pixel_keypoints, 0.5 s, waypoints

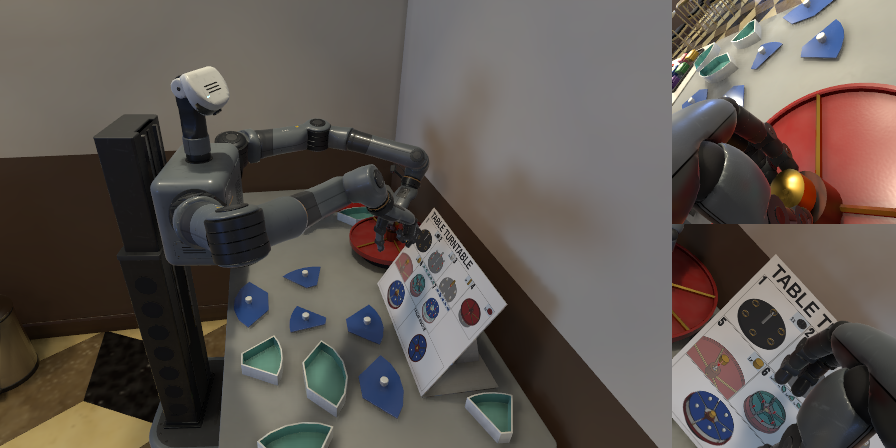R 148 48 1086, -2 86 51, 91 -20 37, 56, tips 17 11 124, 27 83 125, 6 83 125, -13 40 66. L 197 1 1449, -2 86 50, 56 -40 72, 25, tips 18 -22 124, 25 -65 125, 6 -61 125, -14 -43 56. Base. Camera 841, 2 -86 -51

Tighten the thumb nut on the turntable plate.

R561465500t500500500i500501500m500500500r500501499 L560453500559497497553502505t500487497i499508498m500503498r500500500 B500500500
